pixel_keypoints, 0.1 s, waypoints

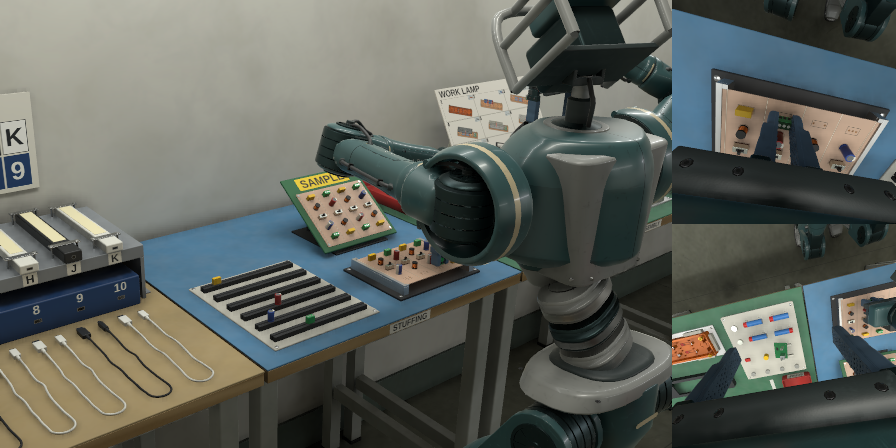R 453 -209 1725, -3 93 37, -77 21 -60, 110. L 220 73 1717, -4 93 37, -77 21 -61, 15. Base. Camera 732, 3 -93 -37

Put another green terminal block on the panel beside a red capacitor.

R718268500 L607475502598556503607551501 B500500500
